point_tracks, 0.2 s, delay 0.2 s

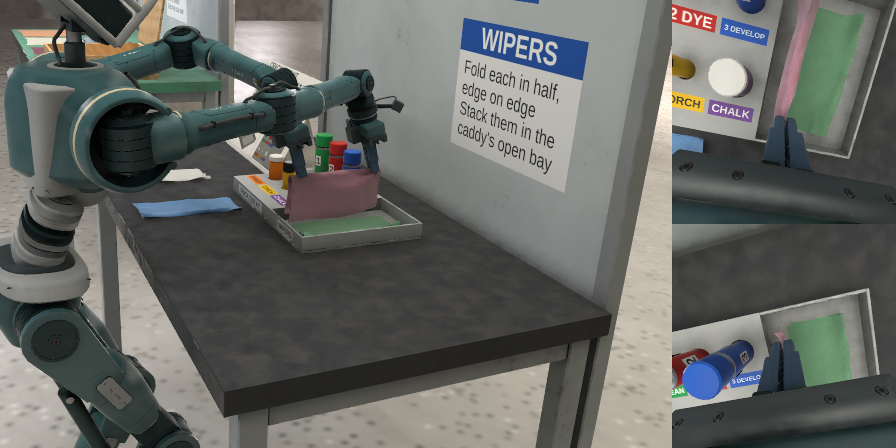R 88 -136 1838, 19 87 45, 43 34 -83, 3. L -80 -119 1762, 20 87 46, 43 34 -84, 2. Base. Camera 1500, 5 -94 -35
0: (363.2, 118.8, 1.784)
1: (369.9, 164.6, 1.848)
2: (374.4, 167.2, 1.829)
10: (288.1, 121.9, 1.708)
11: (301.9, 172.2, 1.753)
12: (298.1, 169.4, 1.772)
base: (0.000, 0.000, 0.000)

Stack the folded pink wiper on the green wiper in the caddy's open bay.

0: (365.6, 130.4, 1.780)
1: (372.5, 176.0, 1.843)
2: (376.6, 178.4, 1.826)
10: (290.5, 134.4, 1.704)
11: (304.2, 184.3, 1.750)
12: (300.7, 181.7, 1.767)
